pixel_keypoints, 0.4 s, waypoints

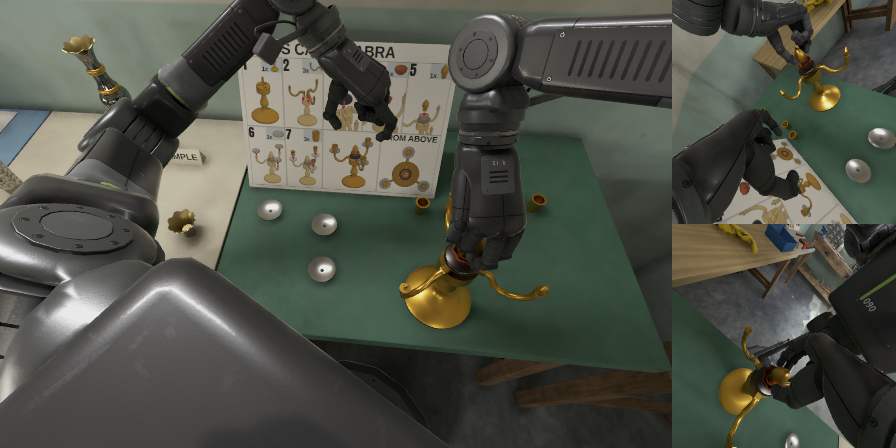R 185 22 441, 2 52 85, 7 85 -52, 27, tips 15 25 125, 23 68 125, 7 68 125, -10 40 66, -21 39 60. L 37 -151 547, 2 53 85, -92 -33 23, 40, tips 15 -9 116, 15 -84 117, 6 -44 74, -10 -40 66, -21 -39 59. Base. Head 35 57. Camera 610, -2 -52 -85

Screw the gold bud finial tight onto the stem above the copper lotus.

R675439501630511487643536514t500506500i500496500m500494500r500500500l500500500 L524260500503354501539369499t500500500i500500500m500500500r500500499l500499499 B500500500
